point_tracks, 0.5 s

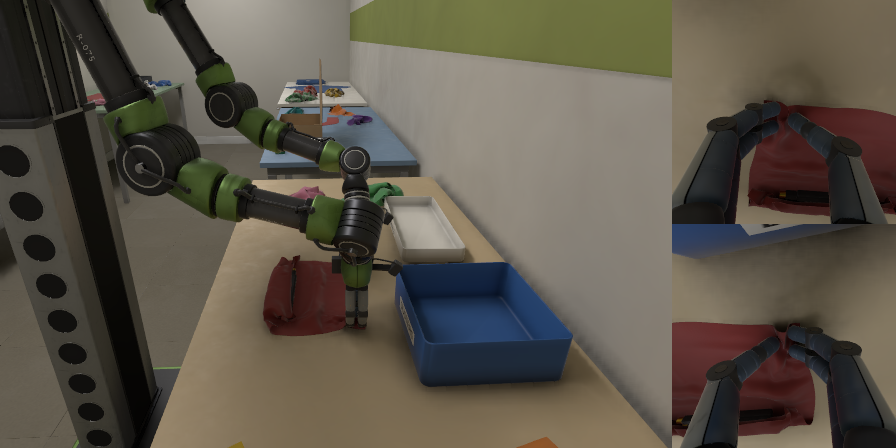R 39 182 842, 1 91 40, -1 40 -91, 9, tips 0 -14 146, 12 12 146, -12 12 146. L 50 95 1040, 0 91 40, 5 40 -91, 8, tips 0 13 145, 12 -12 146, -12 -13 146. Base. Camera 524, 0 -91 -40
0: (355.4, 262.1, 0.793)
1: (354.4, 311.1, 0.855)
2: (354.9, 319.9, 0.829)
3: (0.000, -0.014, 0.146)
4: (0.012, 0.012, 0.146)
5: (-0.012, 0.012, 0.146)
10: (356.5, 216.6, 0.991)
11: (356.2, 264.8, 1.027)
12: (355.1, 259.1, 1.053)
13: (0.000, 0.013, 0.145)
14: (0.012, -0.012, 0.146)
15: (-0.012, -0.013, 0.146)
base: (0.000, 0.000, 0.000)

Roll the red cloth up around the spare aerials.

0: (355.1, 262.6, 0.797)
1: (354.0, 312.7, 0.855)
2: (354.3, 318.8, 0.836)
3: (0.000, -0.005, 0.145)
4: (0.012, 0.005, 0.146)
5: (-0.012, 0.005, 0.146)
10: (356.3, 218.2, 0.991)
11: (355.7, 265.4, 1.030)
12: (354.9, 261.4, 1.049)
13: (0.000, 0.006, 0.145)
14: (0.012, -0.003, 0.146)
15: (-0.012, -0.004, 0.146)
